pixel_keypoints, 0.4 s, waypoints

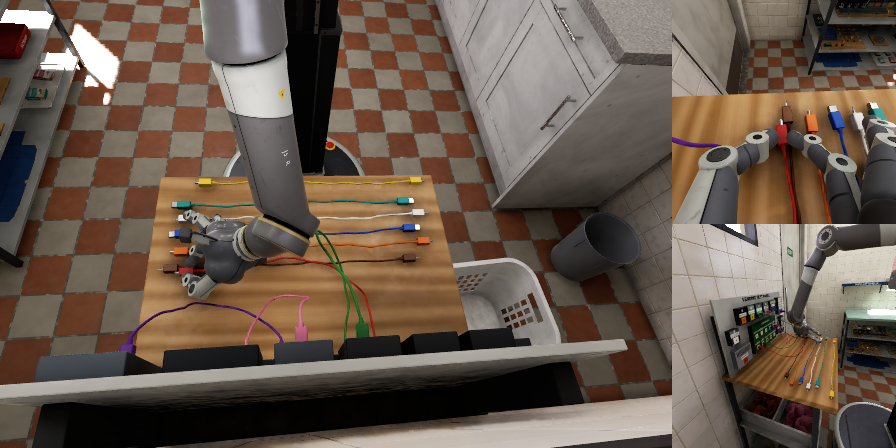R -284 87 758, -75 30 59, 2 -88 47, 10, tips 0 -19 176, 30 107 170, 0 14 178, -30 120 161. Camera 1565, 11 -47 -88

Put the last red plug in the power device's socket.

R411508443372552442372538437t500513495i500491505m500483492r500486509
